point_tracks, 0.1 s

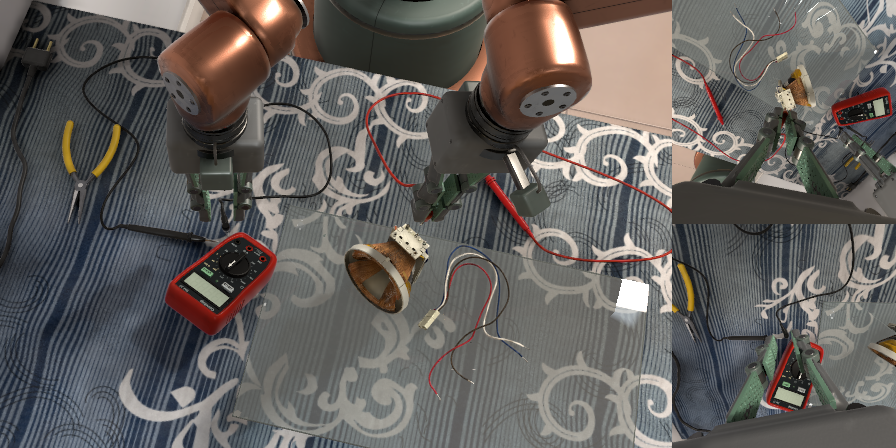R -132 -23 1074, -7 44 90, 100 -2 9, 26. L 103 -21 1004, -24 42 87, -96 3 -28, 8. Camera 1805, 4 -40 -91
0: (216.5, 150.6, 0.966)
1: (200.5, 203.7, 1.072)
2: (240.7, 202.9, 1.076)
10: (471.9, 148.7, 0.899)
11: (418.4, 203.6, 1.000)
12: (442.7, 203.0, 1.008)

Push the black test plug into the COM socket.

0: (214.9, 153.2, 0.967)
1: (201.9, 208.2, 1.073)
2: (241.3, 200.5, 1.079)
10: (471.9, 148.7, 0.899)
11: (421.9, 203.4, 1.001)
12: (439.1, 203.0, 1.007)
